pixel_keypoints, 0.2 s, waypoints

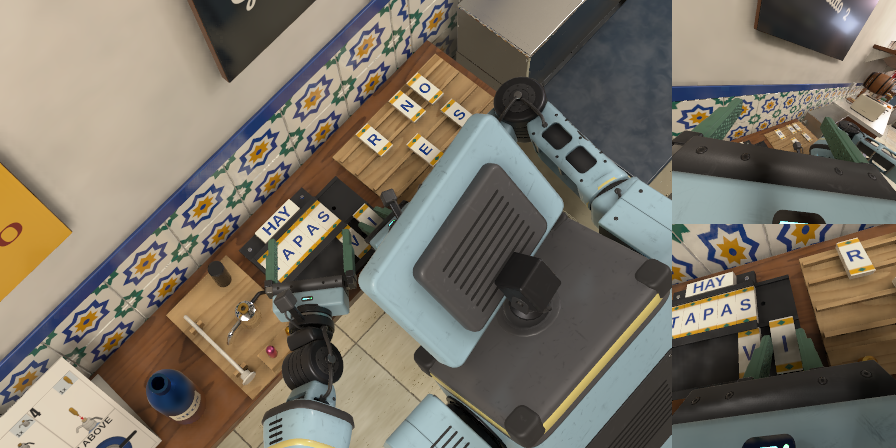R 72 -8 1991, -44 -21 87, 69 -70 18, 34. L -42 30 1592, -3 -88 47, 97 -13 -18, 110. Base. Camera 1887, -12 -35 -93

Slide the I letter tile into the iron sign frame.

R566513501529506502543482501 L475630499513518500434535500 B500500500
